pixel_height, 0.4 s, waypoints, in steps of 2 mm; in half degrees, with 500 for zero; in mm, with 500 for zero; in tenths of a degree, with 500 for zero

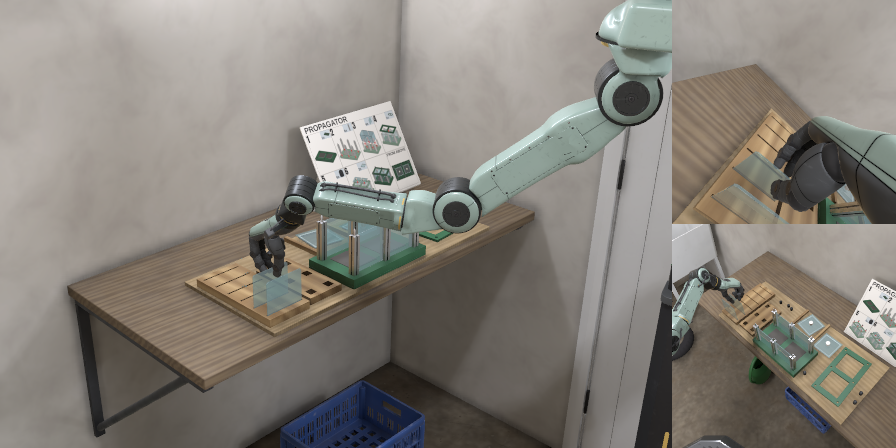R -155 930 1793, 9 99 9, -70 0 71, 15, tips 19 39 149, 31 73 150, 8 73 150, -13 49 79. Base. Camera 1913, 0 41 91, 100 0 0

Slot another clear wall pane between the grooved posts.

R271277478500500501499t500500500r500500499 B500500500
